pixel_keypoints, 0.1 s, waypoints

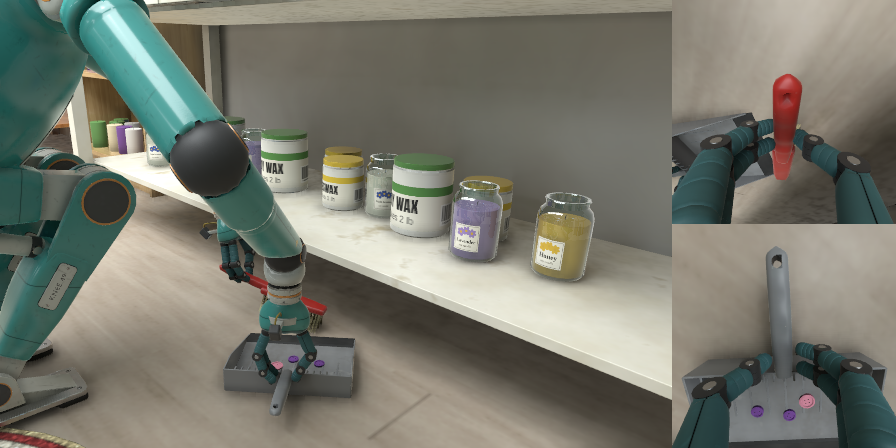R -95 274 964, -3 97 26, -100 -5 6, 26, tips 0 -22 146, 12 21 147, -12 21 147. L -217 120 1254, 25 95 19, 32 -27 91, 16, tips 0 17 145, 12 -16 146, -12 -17 146. Camera 628, 2 -95 -32

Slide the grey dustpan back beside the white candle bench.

R448630500459721500437719500t500502500i500498500m500498500 L394503500411572496406576507t500478490i500516494m500519492
